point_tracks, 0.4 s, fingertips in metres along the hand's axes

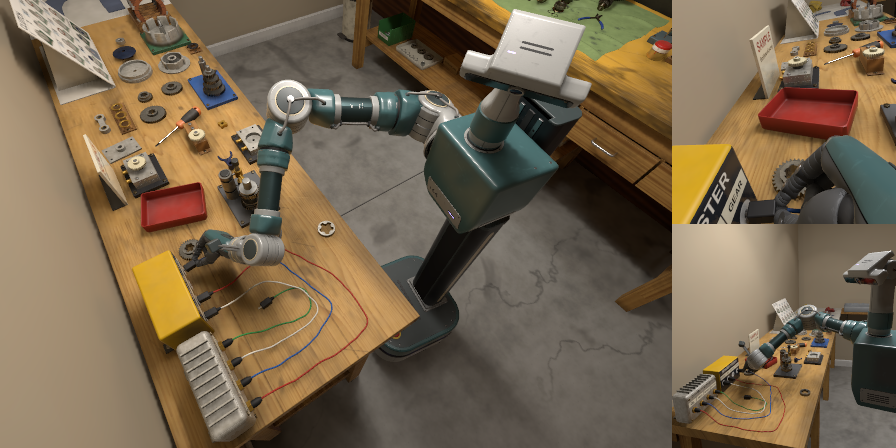R -345 94 864, -68 62 39, -43 -77 47, 0, tips 10 45 122, 15 61 126, 7 44 68, -10 42 60, -22 40 54. Base. Camera 849, 3 -53 -85
0: (223.5, 231.6, 0.817)
1: (197.7, 264.1, 0.859)
2: (195.7, 257.5, 0.868)
3 thumb: (0.010, 0.045, 0.122)
4 index: (0.015, 0.061, 0.126)
5 middle: (0.007, 0.044, 0.068)
6 ring: (-0.010, 0.042, 0.060)
7 little: (-0.022, 0.040, 0.054)
base: (0.000, 0.000, 0.000)

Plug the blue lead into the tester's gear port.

0: (220.5, 235.7, 0.811)
1: (194.6, 268.9, 0.852)
2: (192.5, 262.1, 0.861)
3 thumb: (0.016, 0.048, 0.122)
4 index: (0.017, 0.048, 0.123)
5 middle: (0.007, 0.045, 0.065)
6 ring: (-0.010, 0.042, 0.058)
7 little: (-0.022, 0.041, 0.053)
base: (0.000, 0.000, 0.001)
